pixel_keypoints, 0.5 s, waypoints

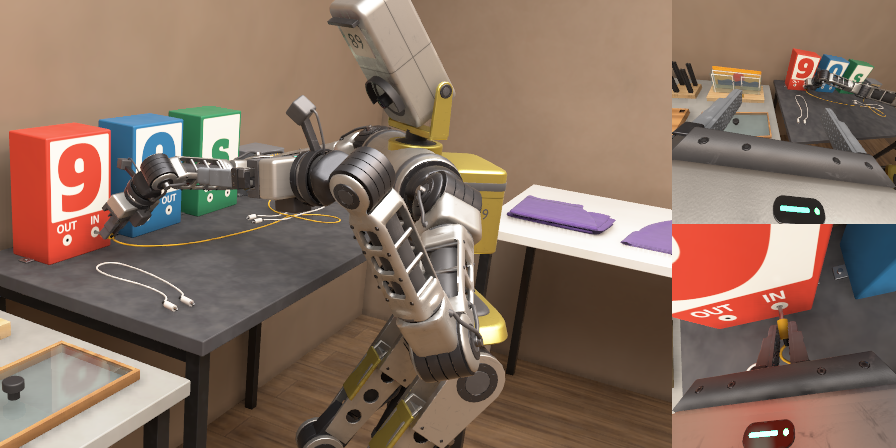R -498 17 1656, -64 60 49, 46 -21 86, 13. L -125 -69 1003, -75 -9 66, 67 -14 73, 110. Base. Camera 580, 9 -96 -28

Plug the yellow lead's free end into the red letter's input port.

R295457504265508508272505501 B500500500
